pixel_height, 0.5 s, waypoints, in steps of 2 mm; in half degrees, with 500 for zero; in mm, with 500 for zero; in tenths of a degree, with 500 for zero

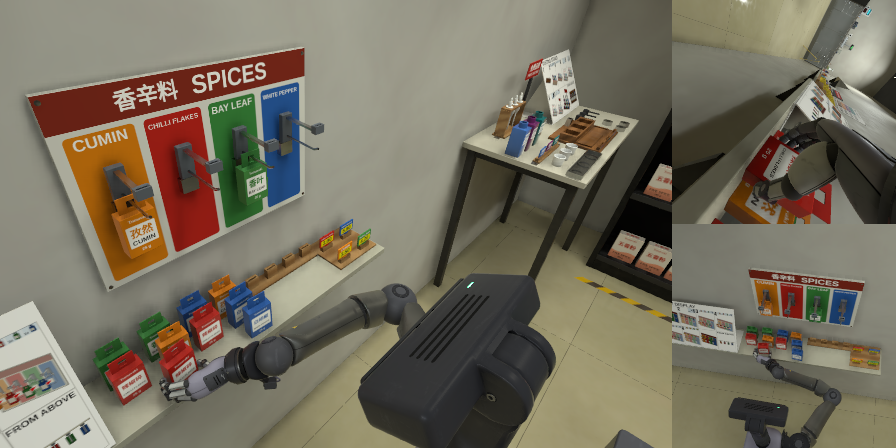R -269 716 460, -74 42 52, -57 0 -82, 58, tips 13 3 105, 18 73 105, 3 75 105, -11 76 102. Base. Camera 1522, 3 58 81, 100 -4 0

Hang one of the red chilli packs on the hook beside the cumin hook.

R183375402500500500481t500511500i500493500m500495500r500493500 B500500500
